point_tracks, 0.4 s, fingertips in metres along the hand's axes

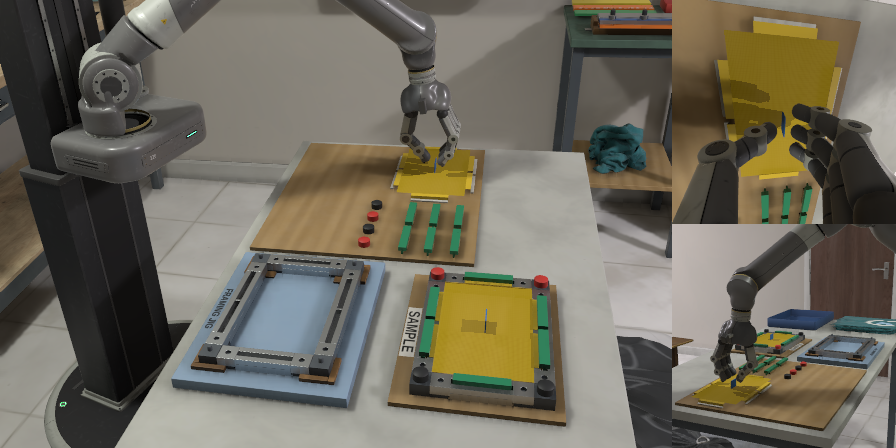R 227 -166 1689, 20 86 46, 96 -7 -28, 18, tips 0 -22 176, 30 19 178, 0 19 178, -30 20 178. Camera 782, -5 -86 -50
0: (425.4, 102.8, 1.633)
1: (424.8, 152.2, 1.694)
2: (441.0, 150.6, 1.683)
3 thumb: (0.000, -0.022, 0.176)
4 index: (0.030, 0.019, 0.178)
5 middle: (0.000, 0.019, 0.178)
6 ring: (-0.030, 0.020, 0.178)

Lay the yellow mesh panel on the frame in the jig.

0: (425.0, 109.3, 1.641)
1: (426.4, 158.0, 1.700)
2: (438.5, 156.8, 1.692)
3 thumb: (0.000, -0.016, 0.176)
4 index: (0.030, 0.013, 0.178)
5 middle: (0.000, 0.015, 0.178)
6 ring: (-0.030, 0.015, 0.178)
